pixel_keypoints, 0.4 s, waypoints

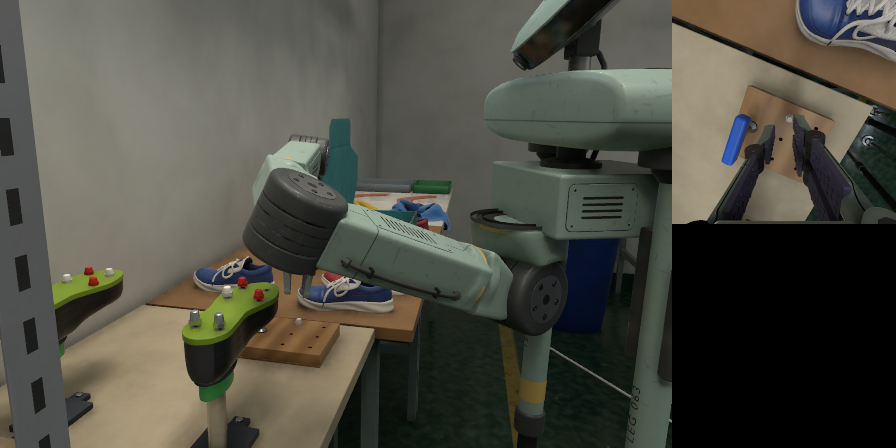R -74 114 984, -10 96 26, 99 6 15, 21. Camera 420, 0 -98 -21

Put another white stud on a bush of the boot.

R461545524451637514473633518
